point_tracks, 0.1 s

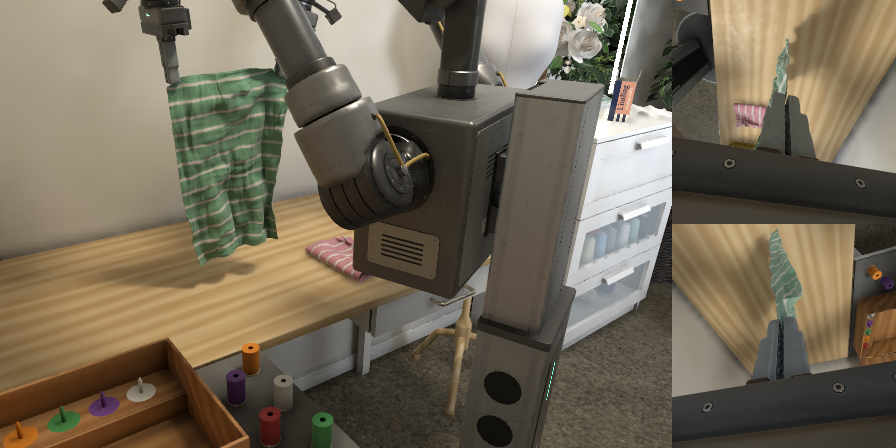R -112 -310 1142, -25 94 22, 58 33 -75, 3. L -297 -268 1021, 4 90 43, -57 -33 75, 2. Base. Camera 1392, 4 -92 -39
0: (293.8, 9.2, 1.115)
1: (277.1, 69.2, 1.151)
2: (282.8, 70.7, 1.134)
10: (159.4, 4.6, 0.969)
11: (169.1, 74.5, 1.029)
12: (173.3, 76.1, 1.013)
base: (0.000, 0.000, 0.000)

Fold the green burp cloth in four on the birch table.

0: (297.2, 7.9, 1.111)
1: (279.7, 68.0, 1.147)
2: (286.1, 69.7, 1.128)
10: (163.2, 2.4, 0.965)
11: (172.4, 72.7, 1.025)
12: (176.4, 74.3, 1.010)
base: (-0.047, 0.001, -0.042)
